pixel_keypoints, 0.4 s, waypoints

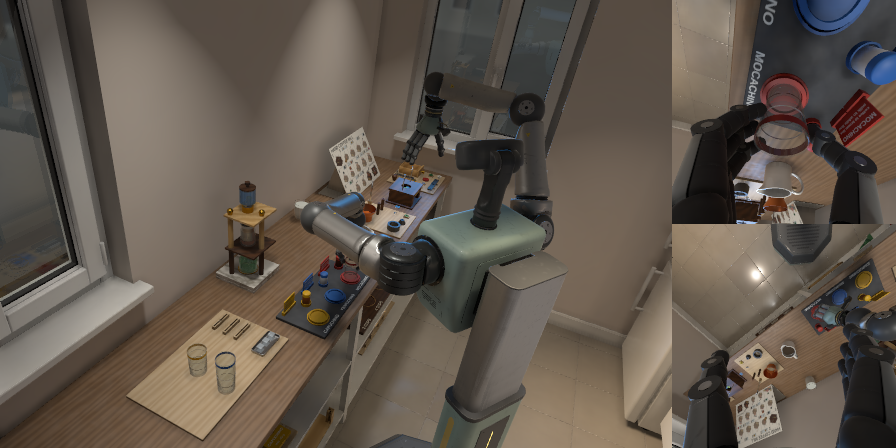R 313 -241 1683, -9 85 52, -86 19 -47, 126, tips 0 -75 145, 23 74 147, 0 74 147, -23 74 147. L 62 149 1893, -3 71 70, -98 -15 12, 51, tips 0 34 145, 23 -28 146, 0 -36 147, -23 -28 146. Base. Camera 1198, 9 -85 -52

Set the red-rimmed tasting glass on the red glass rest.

R594347500 L516525500504552501525557500t500504500i500495500m500496500r500495500 B500499500
